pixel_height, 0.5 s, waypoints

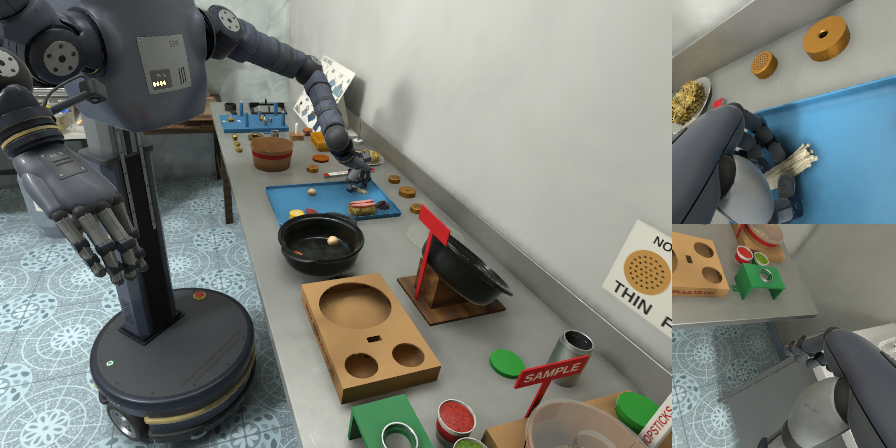R -271 318 430, 0 100 0, 88 0 -48, 96, tips 15 -12 123, 21 106 124, 4 106 125, -13 107 122, -28 104 102. L 117 583 1192, 0 100 0, -70 0 -71, 6, tips 17 -31 106, 18 -60 107, 7 -44 69, -9 -40 62, -21 -39 56. Base. Camera 582, 4 51 86, 100 -8 0

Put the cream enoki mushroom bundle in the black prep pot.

R104249264 L355185032499503499498t500499499i500502499m500500497r499499498l500499498 B500500500
